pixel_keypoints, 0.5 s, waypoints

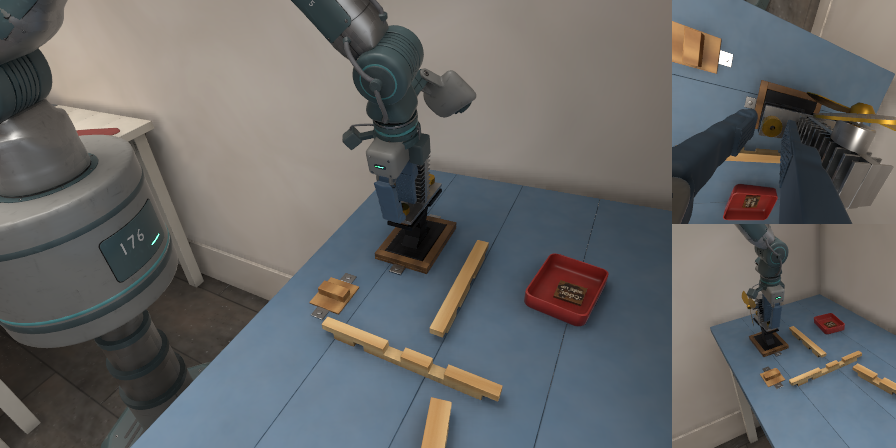R 118 -45 747, 20 64 74, 50 -72 48, 34. Base. Camera 1340, -12 -81 -58

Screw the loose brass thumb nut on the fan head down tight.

R568374503569473500550445506 B500500500
